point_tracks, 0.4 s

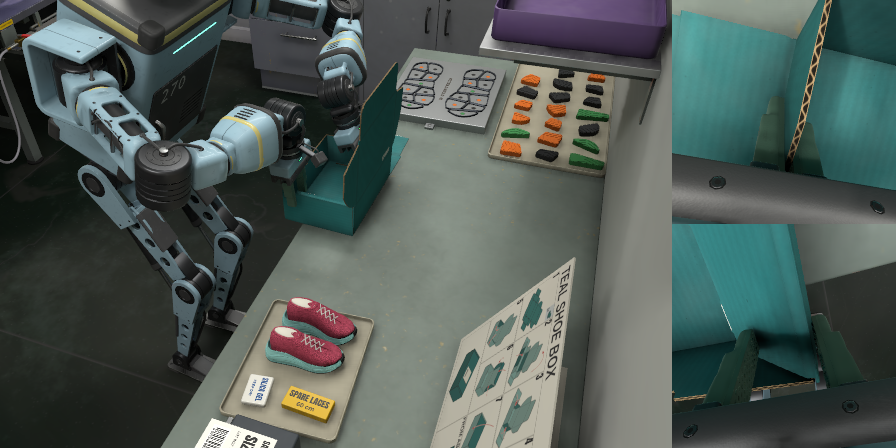R -89 -68 1441, 9 72 68, -40 66 -64, 44. L 80 -150 1604, 39 79 48, -40 61 -69, 2. Base. Camera 1751, -3 -76 -65
0: (288.7, 150.8, 1.359)
1: (302.1, 184.4, 1.462)
2: (289.8, 201.9, 1.421)
10: (348.7, 123.0, 1.546)
11: (365.0, 166.3, 1.596)
12: (368.2, 161.5, 1.611)
base: (0.000, 0.000, 0.000)

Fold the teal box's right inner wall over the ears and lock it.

0: (291.8, 163.1, 1.382)
1: (301.9, 198.9, 1.478)
2: (291.1, 213.1, 1.440)
10: (347.6, 127.0, 1.555)
11: (364.7, 169.5, 1.604)
12: (367.6, 165.1, 1.618)
